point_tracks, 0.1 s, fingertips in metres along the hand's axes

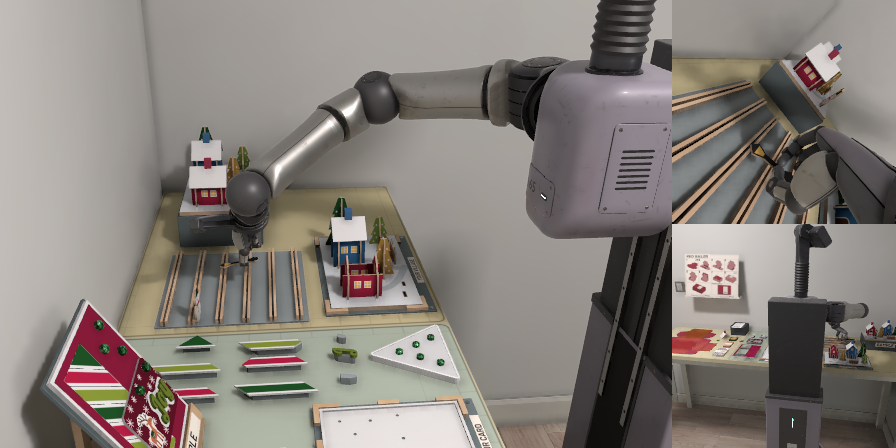R -165 69 1193, -2 90 44, -12 -44 89, 0, tips 16 30 90, 17 44 92, 6 37 54, -8 36 48. Base. Camera 614, 1 -90 -43
0: (240.7, 200.7, 1.141)
1: (243.6, 264.0, 1.184)
2: (243.7, 258.6, 1.202)
3 thumb: (0.016, 0.030, 0.090)
4 index: (0.017, 0.044, 0.092)
5 middle: (0.006, 0.037, 0.054)
6 ring: (-0.008, 0.036, 0.048)
base: (0.000, 0.000, 0.000)

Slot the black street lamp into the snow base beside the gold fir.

0: (253.3, 189.8, 1.150)
1: (256.8, 253.1, 1.194)
2: (254.4, 248.1, 1.211)
3 thumb: (0.016, 0.035, 0.088)
4 index: (0.017, 0.041, 0.090)
